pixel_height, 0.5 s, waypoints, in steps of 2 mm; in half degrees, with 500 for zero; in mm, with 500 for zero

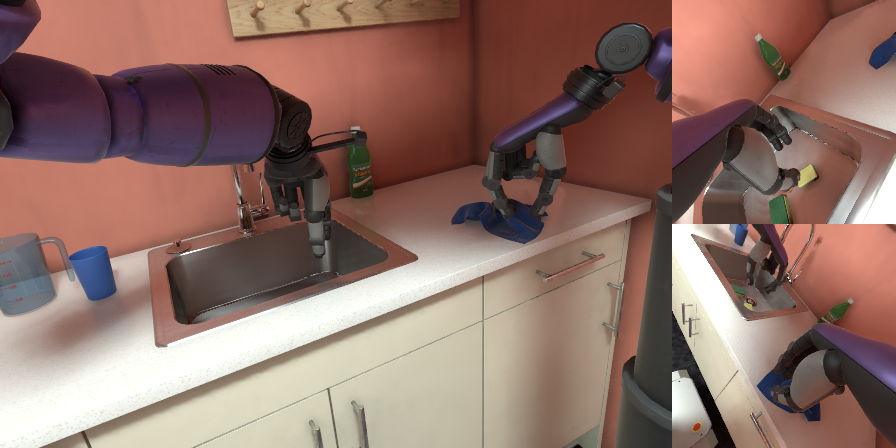R 368 323 849, 0 100 0, -80 0 60, 28, tips 26 55 218, 42 109 220, 11 109 219, -17 70 115, -37 69 104. L -82 353 871, -1 100 3, 2 3 -100, 60, tips 26 -38 217, 42 -125 220, 11 -125 219, -17 -70 116, -38 -69 104. Camera 1306, -4 35 94, 99 12 0

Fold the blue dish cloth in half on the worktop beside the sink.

R519224470501500500500t500500500i500499499m500500500r500500500l501500500 L357208504502507499501t500500500i500500500m500500500r500500500l500500500
